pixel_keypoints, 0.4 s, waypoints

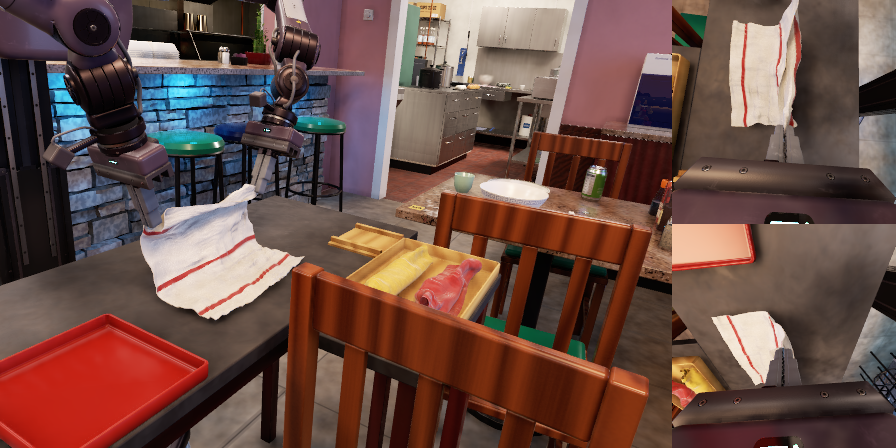R -279 -10 735, 9 82 57, -86 -23 46, 1. L -151 -72 942, -29 96 -5, -86 -24 46, 2. Base. Camera 379, 8 -94 -33

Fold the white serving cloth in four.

R275401534305506533298503529 L426370524405454523411457526 B500500500
